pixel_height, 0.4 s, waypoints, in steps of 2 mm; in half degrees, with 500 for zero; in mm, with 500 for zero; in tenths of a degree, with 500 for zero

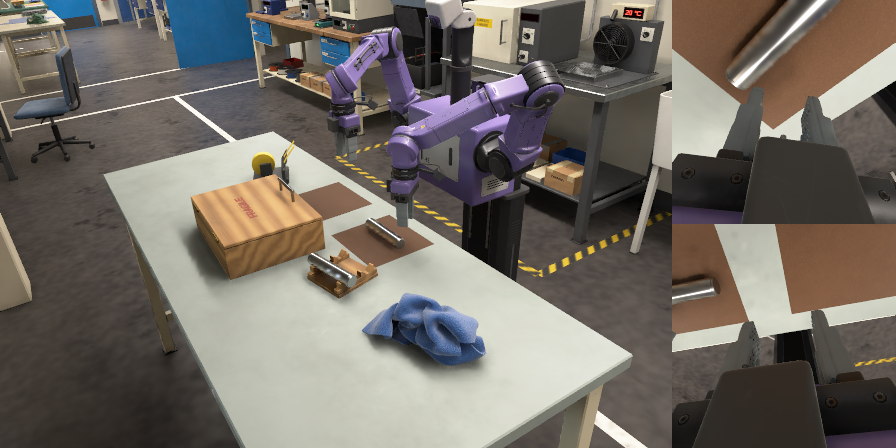R -13 575 1450, 0 100 0, -50 0 87, 50. L 133 697 1266, -1 100 0, 39 1 92, 38. Base. Camera 1644, -4 48 87, 100 8 0

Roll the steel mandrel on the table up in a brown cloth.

R365172508500500500497 L415218473500458500499 B500500500
